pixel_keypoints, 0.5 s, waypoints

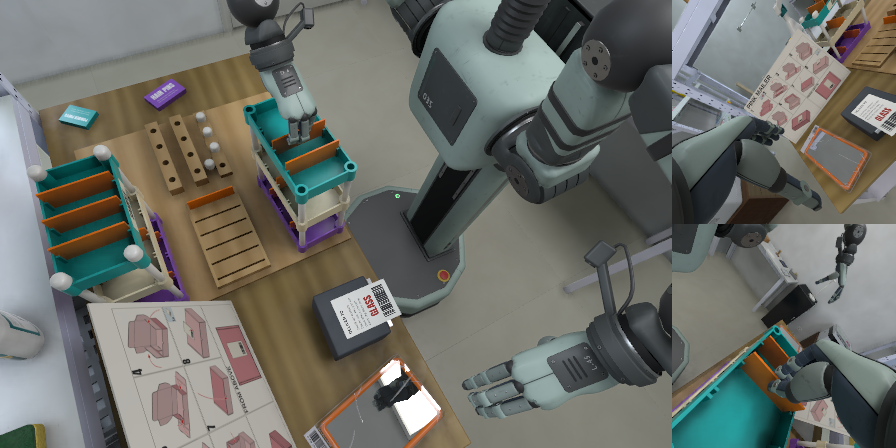R -59 -156 633, -5 45 89, 53 77 -36, 0, tips 13 32 105, 18 43 106, 3 44 105, -11 44 102. L 201 173 445, -8 43 90, 91 -33 24, 81, tips 13 10 103, 18 -89 104, 3 -89 105, -11 -90 102. Base. Camera 1576, 8 -44 -90

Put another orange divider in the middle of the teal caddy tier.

R462278509t501510497i499496498m500498499r501500500 L733700500701690500633745500
